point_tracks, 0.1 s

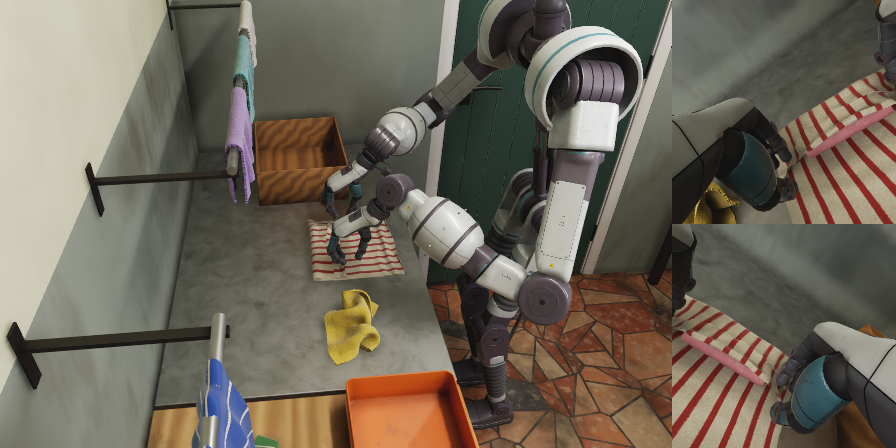R 20 -39 1793, 0 80 60, -100 6 -8, 24, tips 21 36 153, 30 81 155, 6 81 155. L 40 87 1629, 2 80 60, 99 -8 7, 25, tips 21 -35 153, 30 -80 155, 6 -80 155. Base. Camera 1913, -1 -80 -60
0: (341.7, 177.6, 1.721)
1: (348.6, 210.0, 1.795)
2: (334.3, 210.8, 1.792)
3: (0.021, 0.036, 0.153)
4: (0.030, 0.081, 0.155)
5: (0.006, 0.081, 0.155)
10: (348.8, 219.7, 1.557)
11: (357.1, 253.3, 1.631)
12: (341.3, 254.6, 1.627)
13: (0.021, -0.035, 0.153)
14: (0.030, -0.080, 0.155)
15: (0.006, -0.080, 0.155)
base: (0.000, 0.000, 0.000)

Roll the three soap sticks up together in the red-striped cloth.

0: (341.9, 176.3, 1.719)
1: (348.9, 208.7, 1.793)
2: (334.6, 209.6, 1.790)
5: (0.006, 0.080, 0.155)
10: (349.2, 218.5, 1.555)
11: (357.5, 252.2, 1.628)
12: (341.8, 253.6, 1.625)
13: (0.022, -0.035, 0.153)
14: (0.030, -0.081, 0.154)
